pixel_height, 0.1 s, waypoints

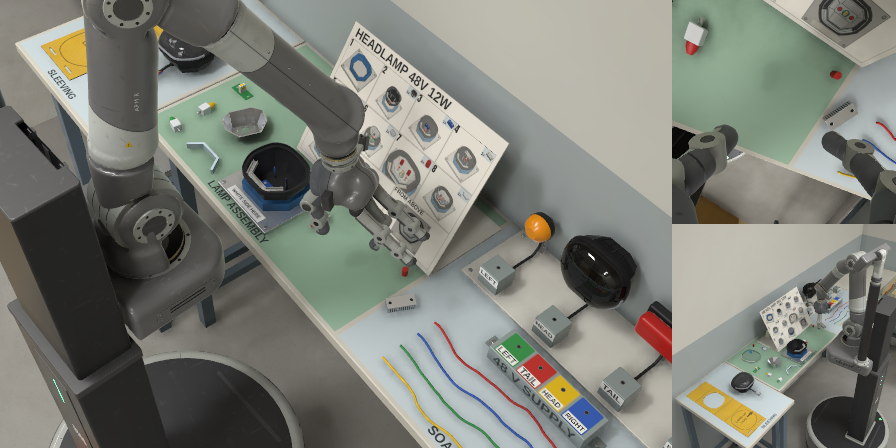R 43 1197 970, 12 99 -6, 89 -13 -43, 80, tips 0 -56 176, 30 125 157, 0 47 178, -30 126 156. Camera 1322, 1 77 64, 100 -1 0

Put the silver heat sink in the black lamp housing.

R365245116501480503491t500504500i500498501m500497500r500498502
